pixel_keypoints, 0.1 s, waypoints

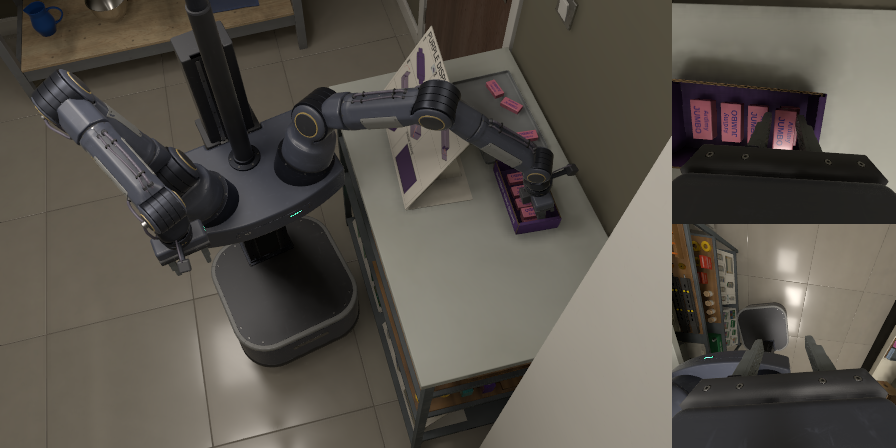R -320 87 1440, 6 50 86, -90 40 -17, 60. L 545 -40 1737, 27 46 85, 16 85 -51, 35. Base. Camera 1545, -6 -51 -86

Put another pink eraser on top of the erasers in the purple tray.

R342518500373546500340568500 L701430486706479485699450488 B500500499
